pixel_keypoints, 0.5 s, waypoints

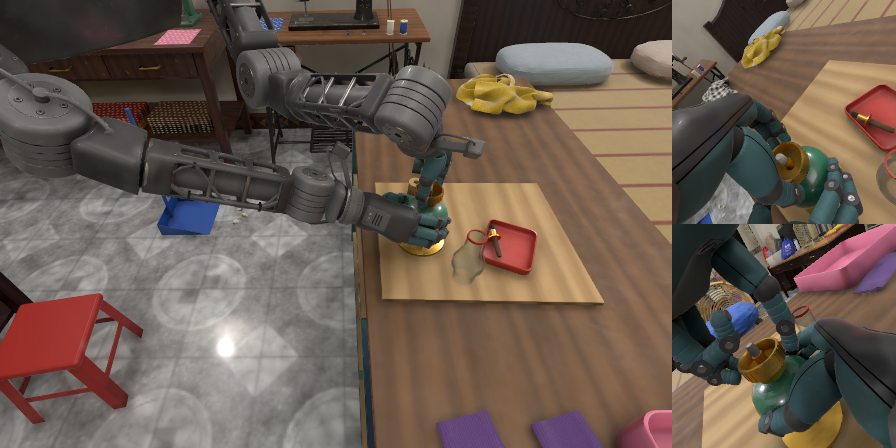R 162 -24 670, 69 -9 71, 64 53 -55, 71, tips 17 5 125, 22 91 126, 3 92 125, -12 85 122. L 162 -59 633, 4 72 70, -47 63 -62, 51, tips 15 -13 125, 23 -79 125, 6 -80 125, -10 -40 66. Base. Camera 541, -2 -71 -70

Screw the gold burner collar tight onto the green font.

R548487500571464494602496506t498545490i498471497m502480498r500500500 L603354499585462505597433495t500495500i500505500m500505500r500500500 B500500500
